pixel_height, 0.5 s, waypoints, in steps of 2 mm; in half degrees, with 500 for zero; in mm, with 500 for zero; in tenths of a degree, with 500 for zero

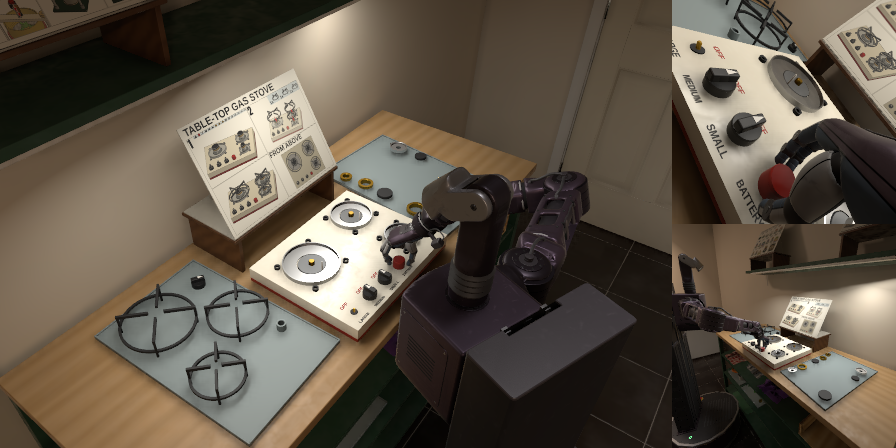R 158 1004 1071, 1 100 0, -98 1 21, 36, tips 13 15 104, 19 63 105, 5 63 105, -8 34 52, -18 34 47. Base. Camera 1873, 0 64 77, 100 0 0

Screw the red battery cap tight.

R398260435499398500490t500505500i500496500m500495500r500500504l500499503 B500500500
